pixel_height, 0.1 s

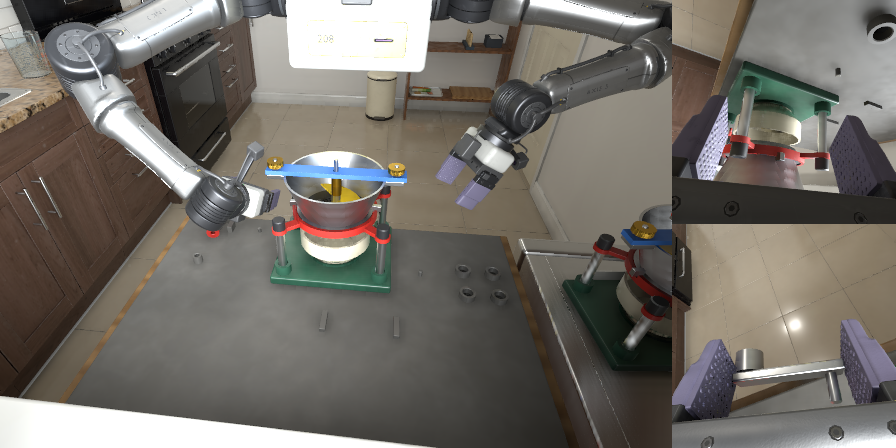R -173 469 725, 22 43 87, 94 16 -31, 80. L 225 405 640, -49 87 -10, 20 0 -98, 80. Base. Camera 549, 0 61 79, 100 0 0

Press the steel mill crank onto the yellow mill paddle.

R253181105502513513490 L455187144 B500500500
